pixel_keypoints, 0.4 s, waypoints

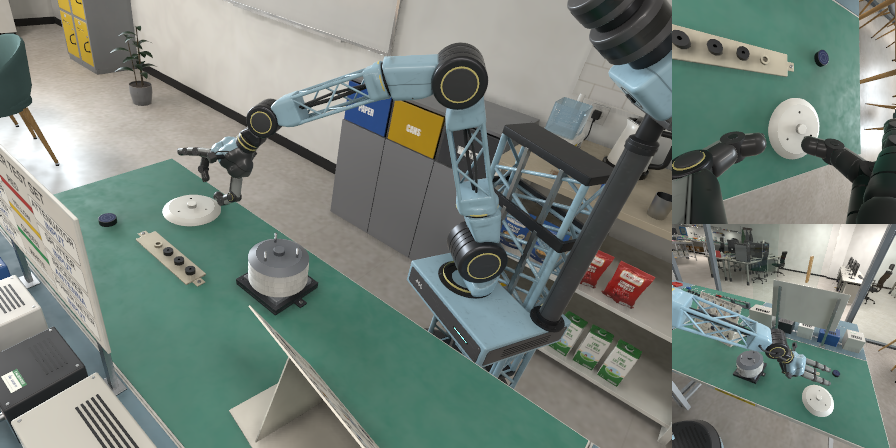R -348 -99 1273, -64 59 49, -56 -80 22, 42, tips 0 -34 158, 30 124 157, 0 31 160, -30 125 157. Base. Camera 826, 12 -81 -57

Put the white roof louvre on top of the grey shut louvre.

R359388551362449554351435559t500500500i500500500m500500500r500500500
